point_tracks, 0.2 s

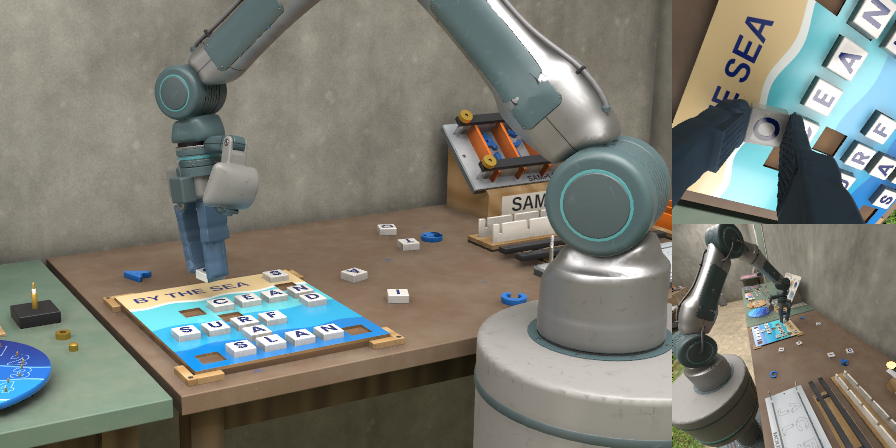R -169 62 1564, 12 98 13, 64 3 -77, 28. Base. Camera 528, 0 -97 -26
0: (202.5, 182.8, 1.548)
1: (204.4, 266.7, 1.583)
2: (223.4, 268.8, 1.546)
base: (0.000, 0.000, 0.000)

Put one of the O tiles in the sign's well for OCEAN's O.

0: (191.5, 193.4, 1.516)
1: (198.1, 279.9, 1.538)
2: (204.5, 281.2, 1.521)
